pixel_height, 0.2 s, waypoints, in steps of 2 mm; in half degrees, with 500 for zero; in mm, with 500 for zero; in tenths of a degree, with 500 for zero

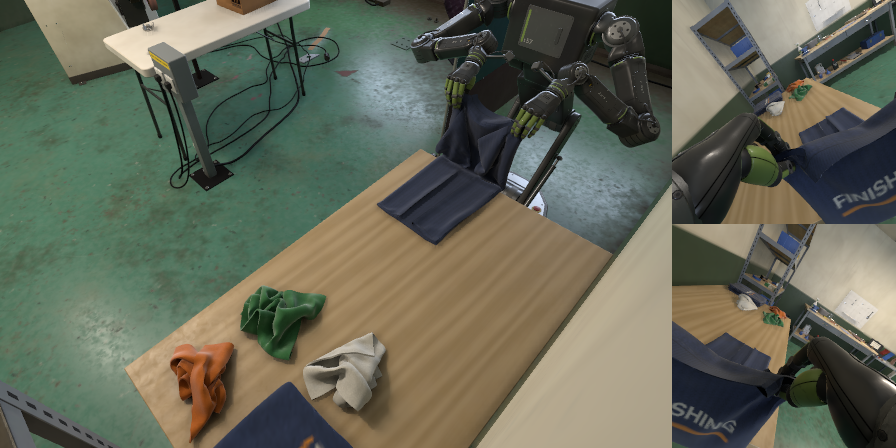R 377 813 1220, -18 91 -37, -68 -39 -63, 0, tips 16 38 126, 21 53 126, 9 53 127, -12 47 122, -27 49 109. L 527 813 1064, -38 91 -16, 67 39 63, 0, tips 16 -37 125, 21 -53 126, 6 -52 127, -12 -47 122, -27 -49 109. Base. Camera 1849, -3 76 65, 100 5 0

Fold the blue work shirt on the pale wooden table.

R457104518500500500500t504539480i498479490m496485492r500500500l500500500 L516130518500500500499t504464482i498520491m499512493r500500500l500499500 B514500500
